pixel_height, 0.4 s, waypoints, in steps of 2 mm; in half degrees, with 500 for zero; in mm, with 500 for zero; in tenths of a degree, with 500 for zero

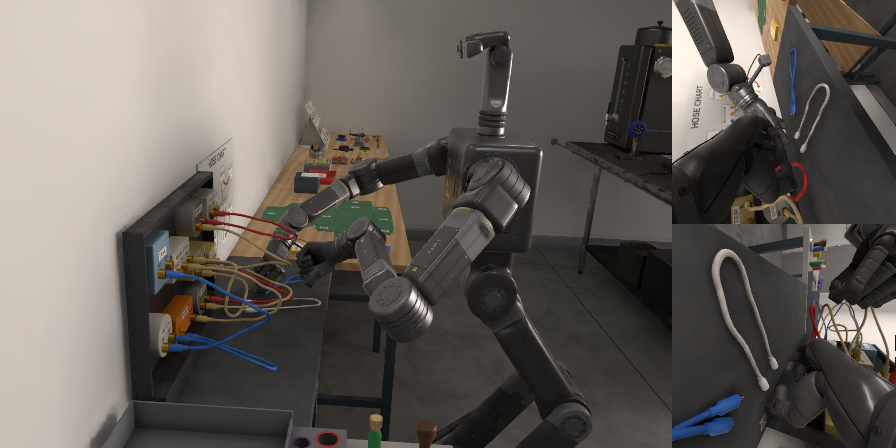R -185 646 1485, -67 70 -24, 34 0 -94, 10, tips 18 30 106, 17 65 108, 7 43 75, -10 40 66, -21 39 60. L -62 587 1403, -69 70 -21, 29 -1 -96, 10, tips 17 -29 106, 18 -65 108, 7 -44 74, -10 -40 66, -21 -39 60. Base. Camera 1513, 1 29 96, 100 -4 0

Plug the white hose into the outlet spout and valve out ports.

R250305409500503501500t500499500i500500500m500500500r500500500l500500500 L300281463500500500499t500500500i500500500m500500500r500501500l501500500 B500500500
